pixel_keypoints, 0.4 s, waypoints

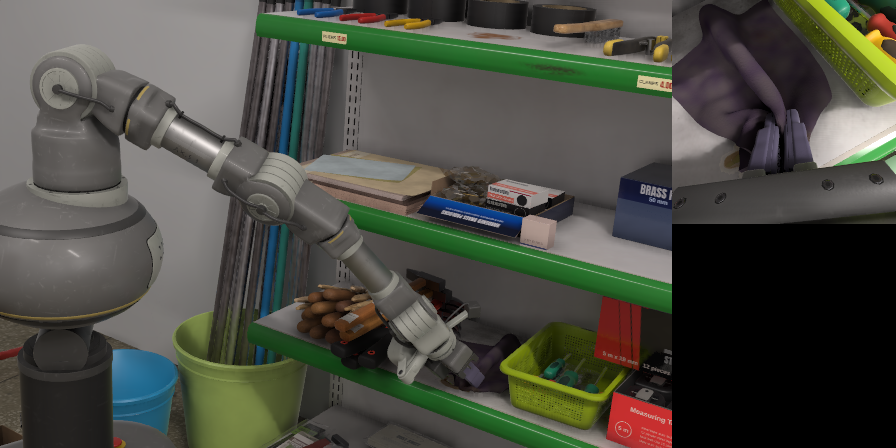R 258 288 1822, 56 56 61, 56 29 -78, 9. Camera 1293, 5 -95 -31

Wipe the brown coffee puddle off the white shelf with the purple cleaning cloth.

R582674509604713512613720516
